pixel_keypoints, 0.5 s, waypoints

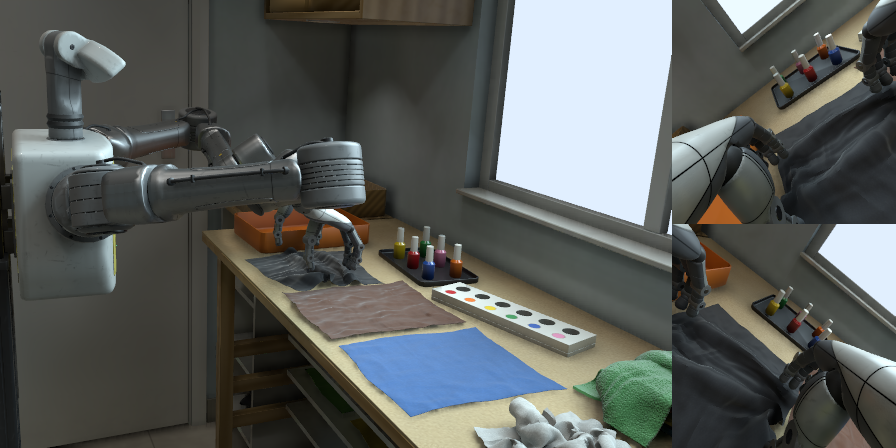R -15 84 1554, -5 97 25, 91 -6 41, 72, tips 11 6 133, 25 95 135, 6 95 135, -12 96 132. L -92 38 1717, -6 97 25, -91 5 -41, 73, tips 11 -6 133, 25 -96 136, 6 -95 135, -11 -96 131. Base. Camera 517, 5 -97 -25

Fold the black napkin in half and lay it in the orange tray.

R494478501471561500511556501t500500500i500500500m500500500r500500500 L462451499441526498480522500t500500500i500500500m500500500r500500501 B500500500
